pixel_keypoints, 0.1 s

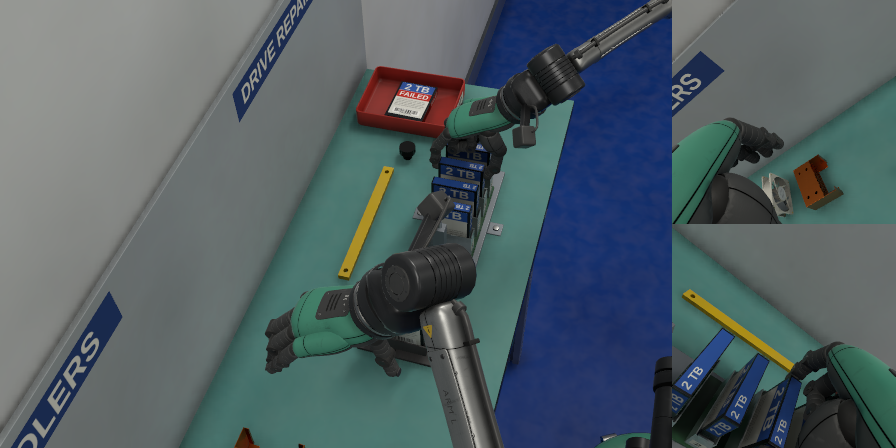R 198 -85 1282, 5 64 77, -94 -22 25, 39, tips 16 15 121, 15 93 124, 6 45 63, -10 43 56, -22 42 51. L 3 139 897, 9 64 76, 94 19 -27, 96, tips 15 12 123, 21 -106 124, 4 -106 125, -13 -107 122, -28 -104 102. Camera 1044, -9 -64 -76

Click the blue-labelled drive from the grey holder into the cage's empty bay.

R634339510642430510615421507t500525490i504457493m500500500r500500500l500500500 L489595501552712501450674501
